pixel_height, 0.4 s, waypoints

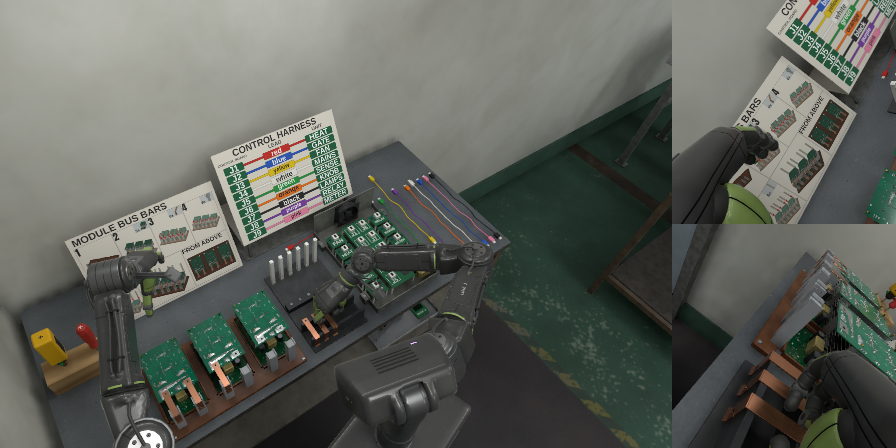R 39 1289 689, -8 100 -5, -81 -9 -58, 12, tips 17 28 106, 18 66 108, 7 44 74, -10 40 66, -22 39 60. L -358 958 582, 1 100 0, 8 0 -100, 96, tips 15 22 118, 21 -115 119, 4 -115 120, -13 -116 116, -28 -113 96. Base. Camera 1339, 4 78 63, 100 -5 0

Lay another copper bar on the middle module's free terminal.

R327317050500500500493t500505500i501493500m500500500r500500500l500500500 L154285381t500500500m500500501r500500500l500500500 B500500500
